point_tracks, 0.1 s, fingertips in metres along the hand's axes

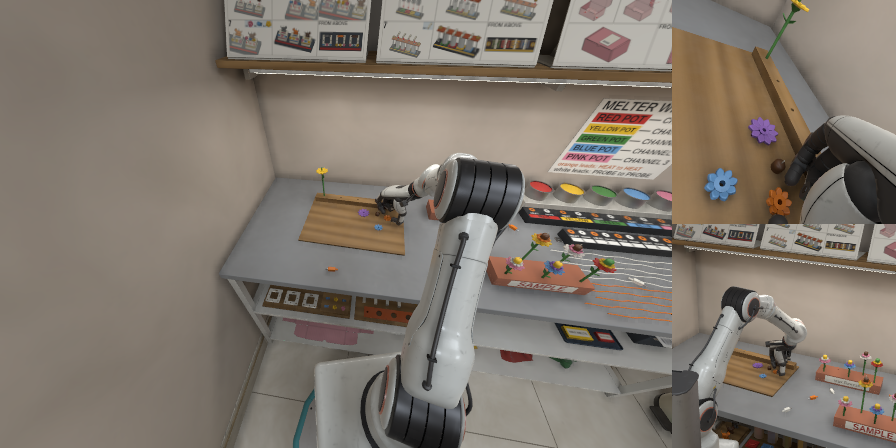R 228 -28 979, 0 71 71, -57 -58 58, 23, tips 24 35 155, 24 97 156, 9 62 106, -14 57 94, -31 55 85. Base. Camera 689, 0 -71 -71
0: (392.1, 194.7, 0.894)
1: (390.6, 219.4, 0.966)
2: (383.7, 213.9, 0.991)
3 thumb: (0.024, 0.035, 0.155)
4 index: (0.024, 0.097, 0.156)
5 middle: (0.009, 0.062, 0.106)
6 ring: (-0.014, 0.057, 0.094)
7 little: (-0.031, 0.055, 0.085)
base: (0.000, 0.000, 0.000)

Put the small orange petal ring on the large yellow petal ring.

0: (391.6, 196.2, 0.900)
1: (390.0, 220.5, 0.972)
2: (383.4, 215.1, 0.997)
4 index: (0.023, 0.096, 0.156)
6 ring: (-0.014, 0.057, 0.093)
7 little: (-0.030, 0.055, 0.084)
